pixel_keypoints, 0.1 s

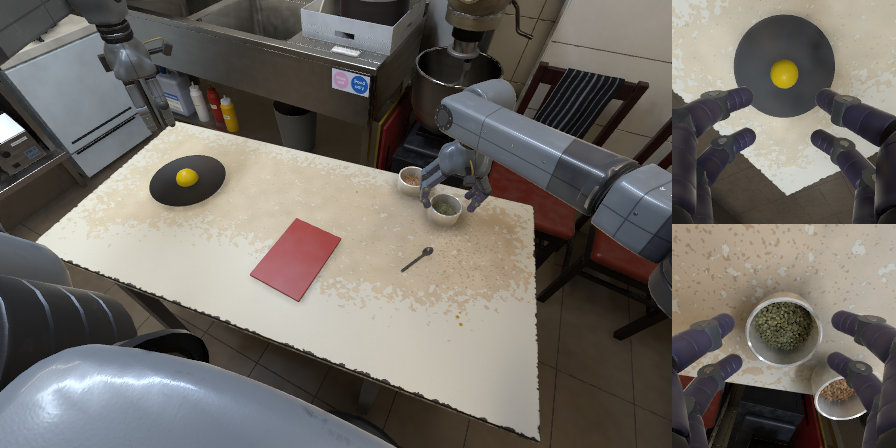R 289 -65 823, 0 62 78, -99 -10 8, 89, tips 22 -54 176, 22 53 176, -22 53 176, -22 -53 176. L -443 -268 794, 0 62 78, 54 66 -52, 56, tips 22 38 176, 22 -38 176, -22 -38 176, -22 38 176. Camera 675, 0 -62 -78

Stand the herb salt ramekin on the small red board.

R621421530627474527589469526t500507500i500496500m500495500r500504500 L297264500325347503317327498t500501500i500500500m500500500r500500500
